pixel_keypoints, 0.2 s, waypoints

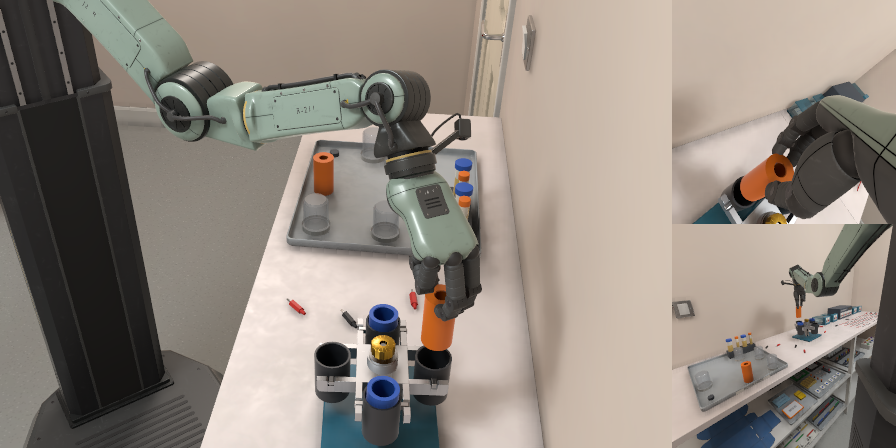R 138 91 970, 0 81 59, 37 54 -75, 31, tips 20 30 148, 33 82 150, 8 80 149, -14 51 67. Base. Camera 883, 0 -81 -58

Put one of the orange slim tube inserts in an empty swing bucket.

R611495504596592497609617509t507545481i495474490m499479491r500500500 B500500500
